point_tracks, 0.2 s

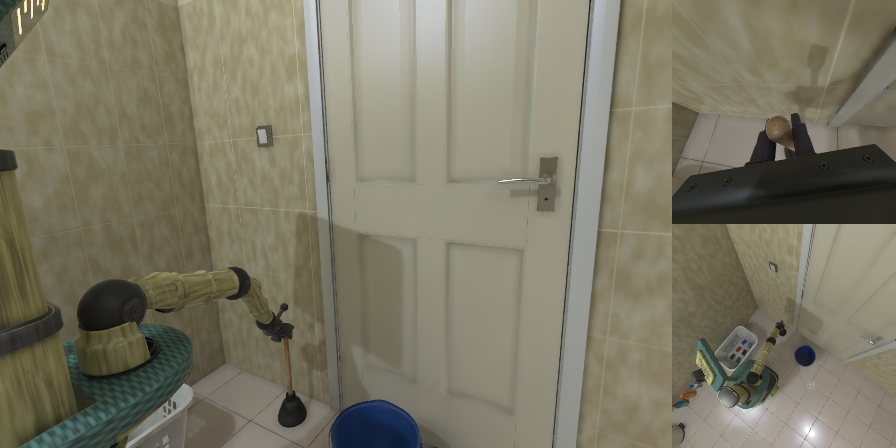R -205 467 1519, 23 52 82, 96 1 -28, 21. Camera 1143, -5 -98 -21
0: (275.3, 327.0, 1.420)
1: (281.4, 334.6, 1.525)
2: (290.4, 335.5, 1.513)

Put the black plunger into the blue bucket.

0: (275.0, 324.9, 1.417)
1: (283.4, 332.9, 1.519)
2: (287.9, 333.3, 1.514)
